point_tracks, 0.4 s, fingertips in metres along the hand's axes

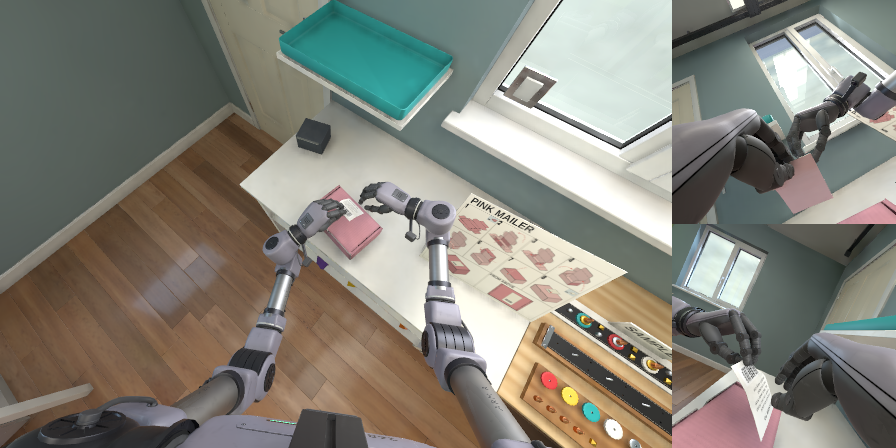R 94 -63 737, -58 10 81, -59 -73 -33, 11, tips 15 34 125, 22 60 125, 5 60 125, -12 61 121, -31 62 109. L 17 -37 727, 74 -29 61, -33 63 70, 0, tips 15 -41 123, 21 -51 125, 5 -53 124, -11 -50 121, -28 -49 109. Base. Head 7 69. Camera 1644, 0 -36 -93
0: (394.3, 195.5, 0.640)
1: (367.2, 206.8, 0.742)
2: (361.8, 199.3, 0.732)
3 thumb: (0.015, 0.034, 0.125)
4 index: (0.022, 0.060, 0.125)
5 middle: (0.005, 0.060, 0.125)
6 ring: (-0.012, 0.061, 0.121)
7 little: (-0.031, 0.062, 0.109)
10: (309.8, 222.4, 0.654)
11: (339.5, 213.4, 0.734)
12: (341.7, 209.2, 0.720)
13 thumb: (0.015, -0.041, 0.123)
14 index: (0.021, -0.051, 0.125)
15 middle: (0.005, -0.053, 0.124)
16 ring: (-0.011, -0.050, 0.121)
17 little: (-0.028, -0.049, 0.109)
base: (0.000, 0.000, 0.000)
head: (0.121, 1.201)

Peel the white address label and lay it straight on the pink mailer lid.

0: (393.9, 195.2, 0.640)
1: (366.9, 206.5, 0.742)
2: (361.4, 198.9, 0.732)
3 thumb: (0.015, 0.033, 0.125)
10: (309.4, 222.0, 0.654)
11: (339.1, 213.0, 0.734)
12: (341.3, 208.8, 0.720)
13 thumb: (0.017, -0.049, 0.120)
14 index: (0.020, -0.044, 0.122)
15 middle: (0.005, -0.050, 0.123)
17 little: (-0.029, -0.050, 0.109)
base: (-0.005, -0.007, 0.008)
